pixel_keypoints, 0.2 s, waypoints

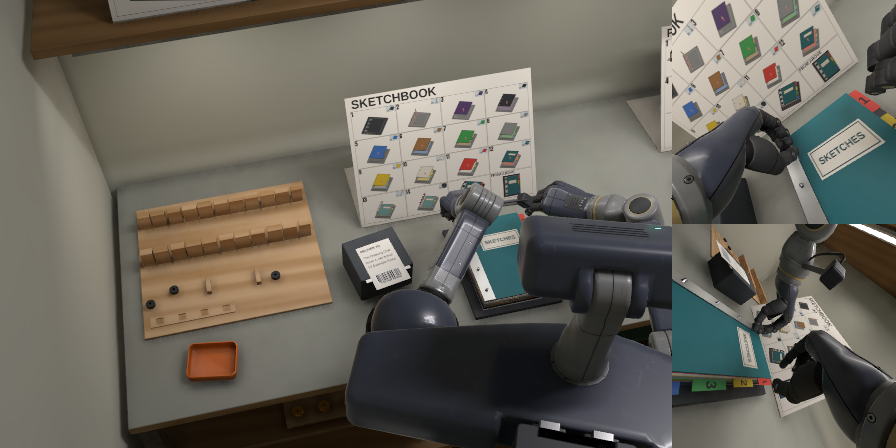R 431 -18 1707, -28 17 95, -87 -45 -17, 9, tips 15 30 124, 15 64 126, 6 44 74, -10 40 66, -21 39 60. L 281 7 1743, 4 63 77, 14 76 -63, 5, tips 26 -38 123, 23 -57 123, 6 -60 124, -10 -40 60, -21 -40 54. Base. Camera 1422, -4 -63 -77

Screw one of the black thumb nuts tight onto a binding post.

R729470500704491500693482500t500500500i500500500m500500500r500500500l500500500 L630449500624509502626499499t491494498i500501500m500504499r500499498l500499498 B500500500
